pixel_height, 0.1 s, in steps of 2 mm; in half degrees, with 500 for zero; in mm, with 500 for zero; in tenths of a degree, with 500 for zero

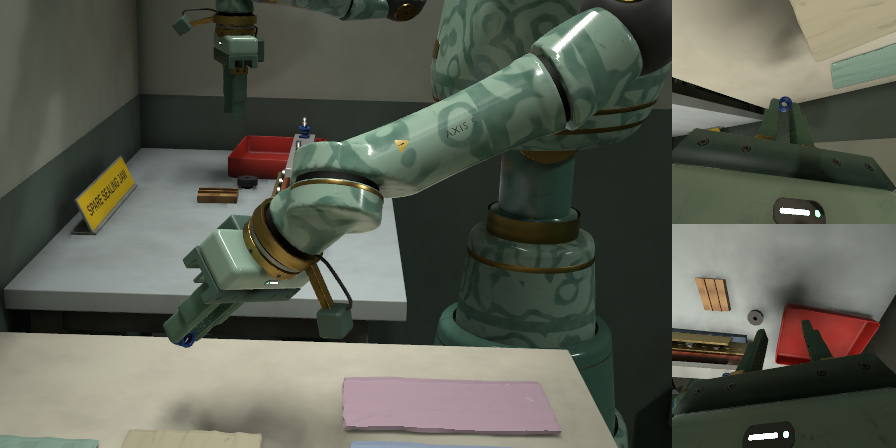R -158 284 1685, -1 100 1, -33 -1 95, 48. L -127 354 895, -64 71 28, -60 -24 -76, 16. Base. Camera 1202, 1 27 96, 100 -3 0

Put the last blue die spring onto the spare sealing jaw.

R234108459 L199273442476533511484 B500500500
